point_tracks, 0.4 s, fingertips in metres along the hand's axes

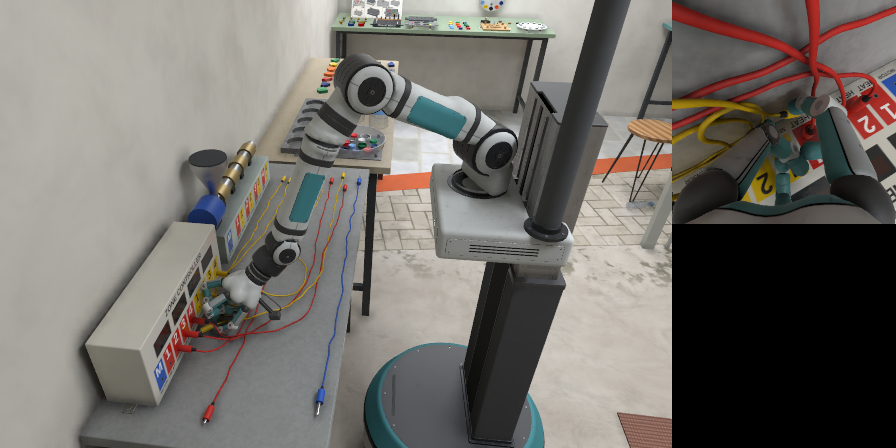R -292 232 1183, -67 72 19, -68 -50 -53, 38, tips 0 28 100, 21 -8 147, 16 22 107, -17 21 107, -20 -5 146. Base. Camera 872, 0 -83 -56
0: (245.5, 284.9, 1.160)
1: (223.3, 324.2, 1.198)
2: (203.6, 314.5, 1.167)
3 thumb: (0.000, 0.028, 0.100)
4 index: (0.021, -0.008, 0.147)
5 middle: (0.016, 0.022, 0.107)
6 ring: (-0.017, 0.021, 0.107)
7 little: (-0.020, -0.005, 0.146)
base: (0.000, 0.000, 0.000)

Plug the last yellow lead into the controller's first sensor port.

0: (245.5, 286.5, 1.163)
1: (223.6, 326.0, 1.200)
2: (203.8, 316.3, 1.169)
4 index: (0.011, -0.005, 0.147)
5 middle: (0.016, 0.021, 0.108)
6 ring: (-0.016, 0.022, 0.108)
7 little: (-0.010, -0.005, 0.146)
